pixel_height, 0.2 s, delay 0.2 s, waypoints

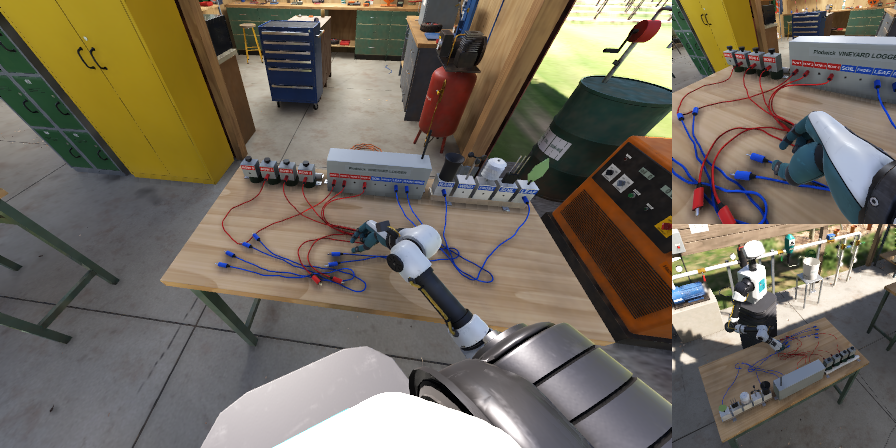R 58 579 422, -64 76 -4, -6 0 100, 9, tips 15 30 124, 15 64 125, 6 44 75, -10 41 66, -21 39 60. Base. Head -22 48. Camera 635, 0 75 66, 100 0 0

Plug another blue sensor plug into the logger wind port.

R345247040501499499501t500500500i500500500m500500499r500500500l500500501 B500500500
